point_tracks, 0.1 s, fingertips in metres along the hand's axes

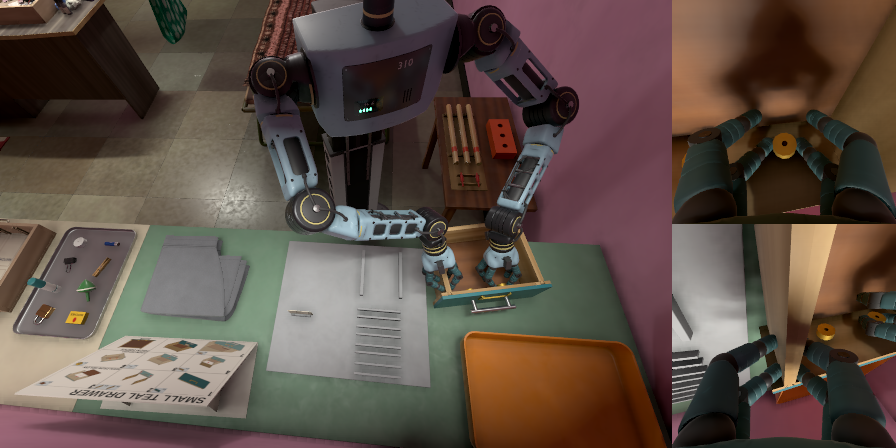R 307 166 860, 35 76 55, 93 -26 -25, 8, tips 18 -12 130, 19 12 131, -19 16 131, -19 -8 130. L 487 168 898, 24 80 55, 97 -20 -14, 46, tips 19 31 131, 19 -31 131, -19 -19 134, -19 20 134. Base. Camera 947, -6 -47 -88
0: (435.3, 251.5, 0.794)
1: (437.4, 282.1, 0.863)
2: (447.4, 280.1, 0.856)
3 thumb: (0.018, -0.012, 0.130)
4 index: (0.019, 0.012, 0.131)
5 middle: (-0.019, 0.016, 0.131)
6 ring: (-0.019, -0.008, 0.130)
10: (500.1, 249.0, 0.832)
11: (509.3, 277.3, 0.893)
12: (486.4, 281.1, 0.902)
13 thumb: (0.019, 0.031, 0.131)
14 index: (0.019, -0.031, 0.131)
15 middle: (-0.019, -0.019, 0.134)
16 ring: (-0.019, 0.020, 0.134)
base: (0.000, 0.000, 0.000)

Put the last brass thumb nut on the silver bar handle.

0: (435.2, 251.4, 0.794)
1: (438.9, 281.7, 0.862)
2: (446.0, 280.3, 0.857)
3 thumb: (0.018, 0.011, 0.116)
4 index: (0.019, -0.025, 0.105)
5 middle: (-0.019, -0.021, 0.106)
6 ring: (-0.019, 0.025, 0.105)
10: (490.8, 251.2, 0.837)
11: (510.3, 276.9, 0.885)
12: (486.5, 282.1, 0.908)
14 index: (0.019, -0.032, 0.131)
15 middle: (-0.019, -0.006, 0.130)
16 ring: (-0.019, 0.007, 0.131)
